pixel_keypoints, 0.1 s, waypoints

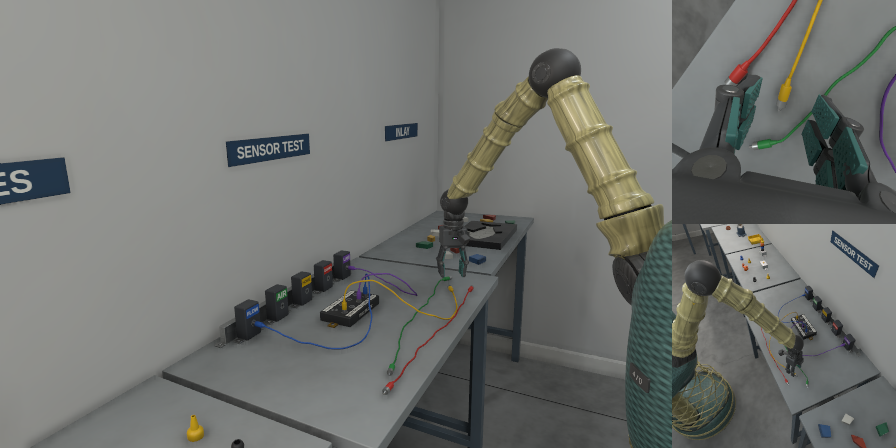R 384 152 1532, 3 97 24, -100 2 3, 56. Base. Camera 590, -4 -97 -23

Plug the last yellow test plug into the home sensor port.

R615517500 B500500500
